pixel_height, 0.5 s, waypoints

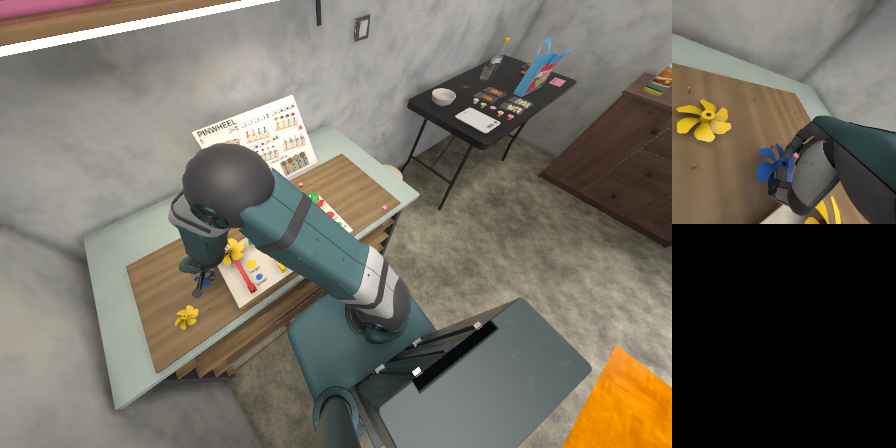R -425 703 257, 0 100 0, -96 0 28, 3, tips 17 33 106, 18 59 108, 7 44 64. Base. Camera 751, 0 84 55, 100 0 0

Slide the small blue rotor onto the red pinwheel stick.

R214248113500516500497t501506498i501494497m500501499 B500500500
